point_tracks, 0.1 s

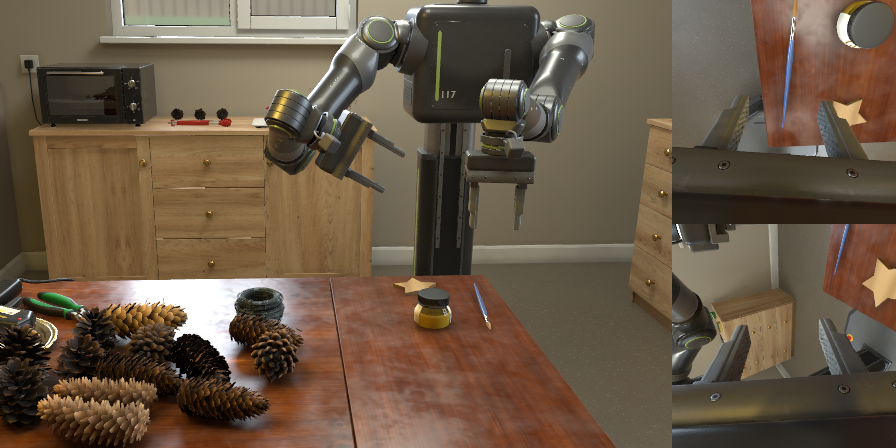R 93 -99 1246, 84 43 34, -49 86 13, 62. L 276 -5 1198, -1 96 29, -100 -3 7, 62. Camera 498, 1 -96 -28
0: (330.9, 137.0, 1.205)
1: (398.3, 148.4, 1.240)
2: (375.4, 188.1, 1.251)
10: (499.4, 152.1, 1.164)
11: (469.9, 219.6, 1.201)
12: (517.9, 221.2, 1.195)

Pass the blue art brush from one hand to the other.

0: (331.3, 147.7, 1.211)
1: (398.3, 158.8, 1.246)
2: (375.4, 198.2, 1.257)
10: (498.2, 163.1, 1.169)
11: (468.8, 230.0, 1.207)
12: (516.6, 231.6, 1.201)
